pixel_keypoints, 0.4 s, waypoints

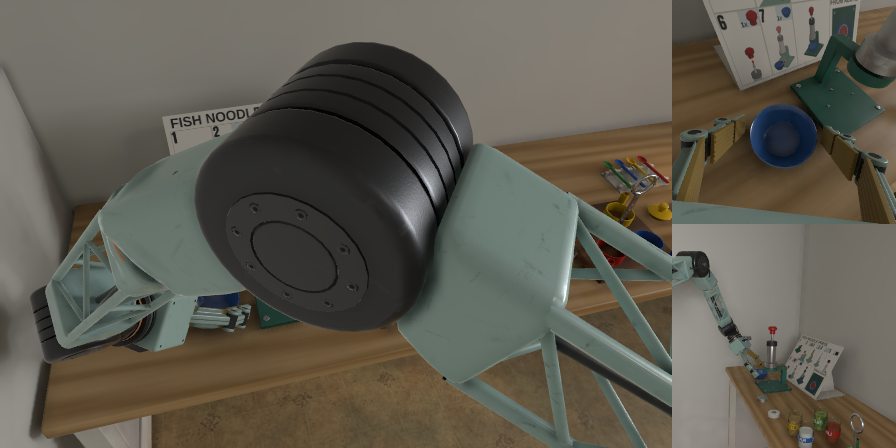R -238 146 918, 22 9 97, 93 27 -24, 132. Camera 802, 3 -71 -70

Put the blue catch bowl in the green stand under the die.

R340621502346600498403629506
